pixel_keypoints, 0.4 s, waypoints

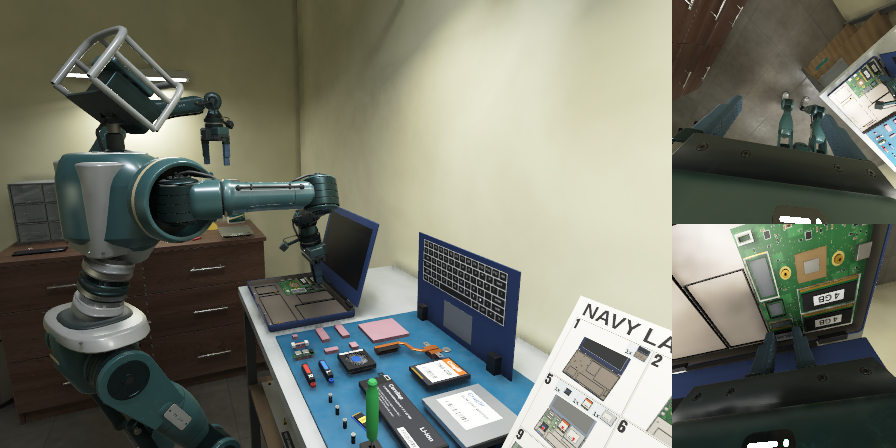R -60 178 1287, 17 95 28, -37 -20 91, 23. L -434 -227 1432, 1 98 21, 78 13 -61, 110. Base. Camera 490, -1 -98 -21

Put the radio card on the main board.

R474532501482585505480580495 L378355500
